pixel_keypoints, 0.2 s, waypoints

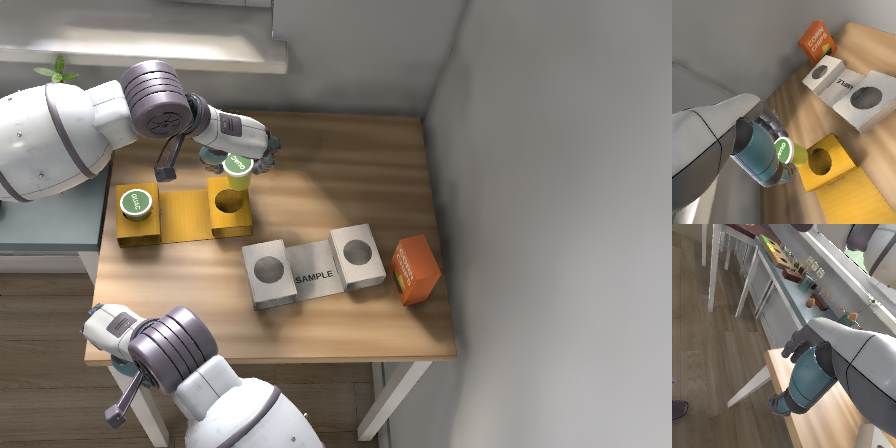R -326 209 994, -12 50 86, -76 -60 25, 74, tips 22 11 153, 30 105 154, 6 106 154. L -171 -103 1122, -16 28 95, -97 10 -20, 47, tips 21 -24 153, 30 -90 154, 6 -92 154. Base. Camera 1051, 12 -50 -86

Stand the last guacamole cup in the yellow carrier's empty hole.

R276657500310727501271671500t500500500i500499500m500500500 L392387494377430495407426493t501491498i500506499m500503499 B500500500
